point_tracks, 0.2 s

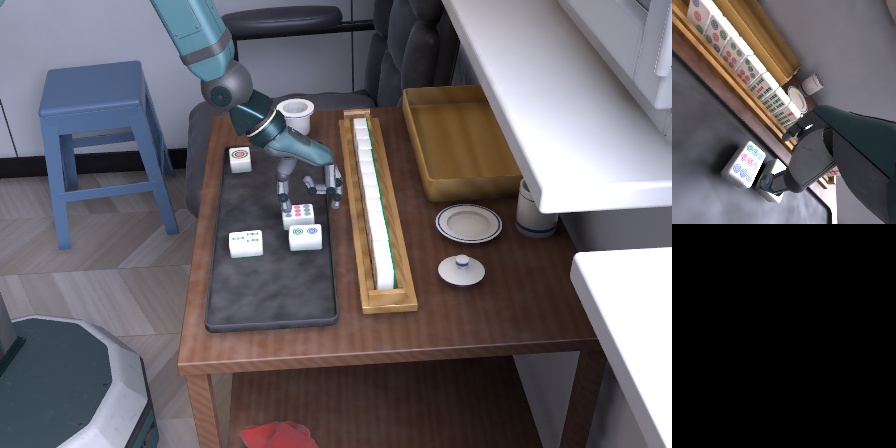R -40 -34 1269, 4 88 47, 100 -5 2, 41, tips 15 9 125, 16 85 125, 6 44 74. Camera 779, -3 -81 -59
0: (306.1, 132.2, 1.213)
1: (291.2, 203.1, 1.268)
2: (329.1, 201.0, 1.270)
3: (0.015, 0.009, 0.125)
4: (0.016, 0.085, 0.125)
5: (0.006, 0.044, 0.074)

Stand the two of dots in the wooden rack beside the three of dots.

0: (300.1, 145.2, 1.200)
1: (284.8, 217.0, 1.252)
2: (323.2, 215.2, 1.254)
3: (0.015, 0.008, 0.125)
4: (0.016, 0.086, 0.126)
